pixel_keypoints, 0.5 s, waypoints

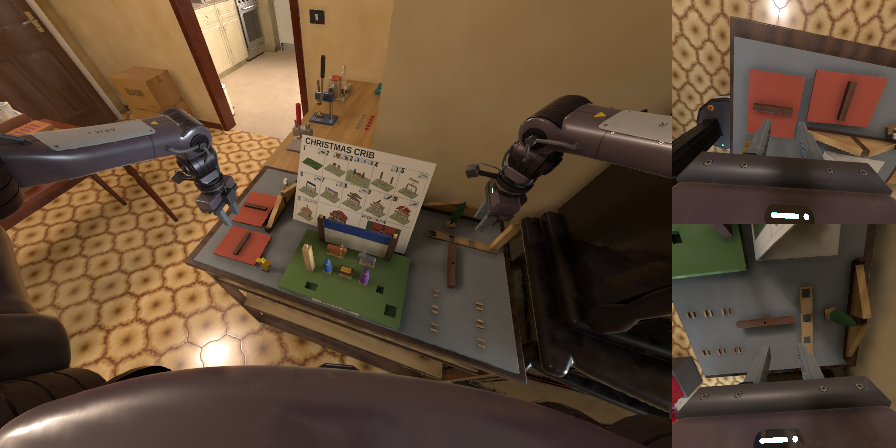R 393 -7 609, 0 61 79, 33 -75 58, 38. L -322 -23 687, 0 61 79, 24 -77 59, 36. Base. Head 4 52. Camera 674, 0 -61 -79

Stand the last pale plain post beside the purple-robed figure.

R721443539689503534686480532 L378444500 B500500500
